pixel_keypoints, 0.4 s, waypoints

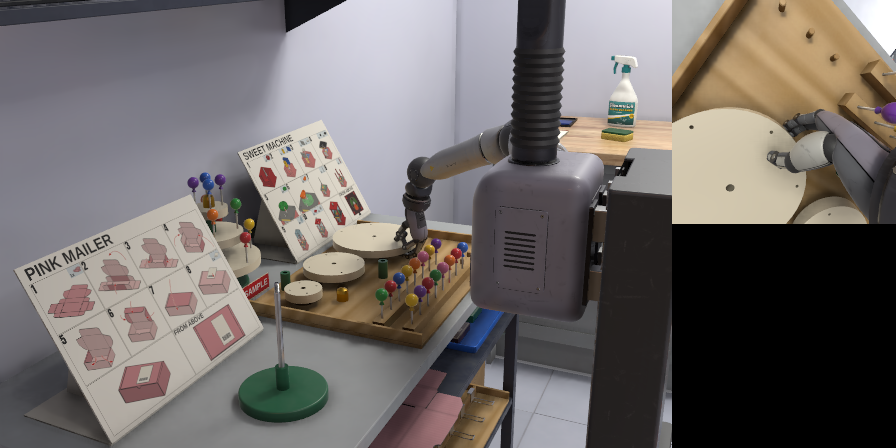R 156 43 1821, -55 46 69, 51 85 -16, 29, tips 13 30 105, 20 72 106, 5 70 105, -9 34 55. Base. Camera 676, -3 -95 -32

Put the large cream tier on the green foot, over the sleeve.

R595490500560516499566534501t501514495i500494500m500493499r500500499
